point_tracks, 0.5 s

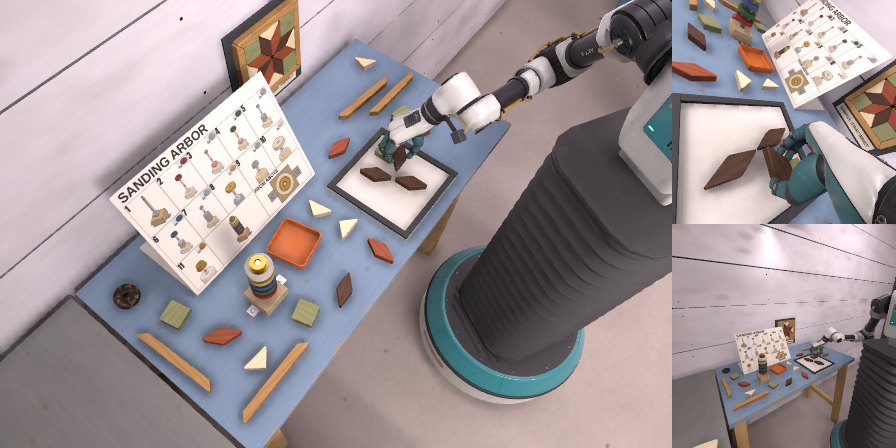R 161 -171 1229, -3 48 88, -99 10 -9, 32, tips 15 24 124, 24 70 125, 6 71 125, -10 41 60, -21 40 54. Base. Camera 1051, 3 -48 -88
0: (406.9, 123.1, 1.124)
1: (409.2, 153.7, 1.232)
2: (389.1, 155.5, 1.227)
3: (0.015, 0.024, 0.124)
4: (0.024, 0.070, 0.125)
5: (0.006, 0.071, 0.125)
6: (-0.010, 0.041, 0.060)
7: (-0.021, 0.040, 0.054)
base: (0.000, 0.000, 0.000)

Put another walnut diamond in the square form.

0: (406.8, 123.7, 1.126)
1: (406.3, 154.5, 1.233)
2: (391.9, 155.8, 1.230)
3: (0.015, 0.028, 0.124)
4: (0.023, 0.066, 0.124)
5: (0.006, 0.069, 0.124)
